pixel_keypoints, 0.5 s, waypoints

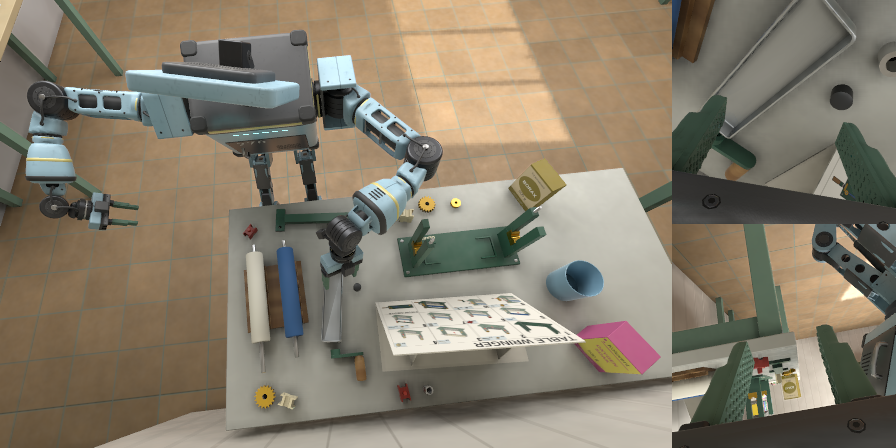R -693 -30 1134, 77 11 63, -18 -91 38, 49. L 12 162 982, -4 67 74, 87 -34 35, 83. Base. Camera 1962, -2 -37 -93

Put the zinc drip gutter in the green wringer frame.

R256478500 L494569505512604485478604521 B500500500
